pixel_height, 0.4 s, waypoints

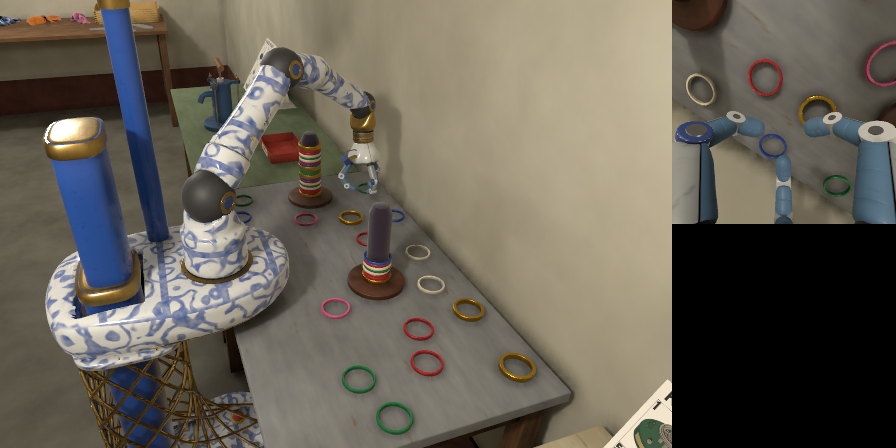R 96 712 1362, 6 99 -15, -40 16 90, 48, tips 0 -32 133, 28 16 132, -28 15 132. Base. Camera 837, 1 52 85, 100 -2 0

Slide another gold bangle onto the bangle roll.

R348204041499500499501t500500500i500500500m500500500
